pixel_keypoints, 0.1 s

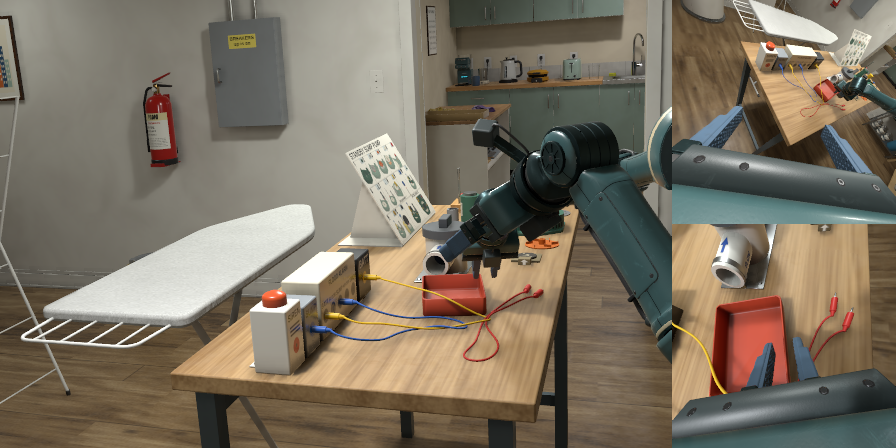R 311 99 1661, 6 61 79, 100 -6 -3, 26. L 185 8 992, -30 38 88, 79 -42 45, 110. Base. Camera 1415, -7 -97 -22

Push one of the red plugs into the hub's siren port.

R662514511652565512674564507 L696448500
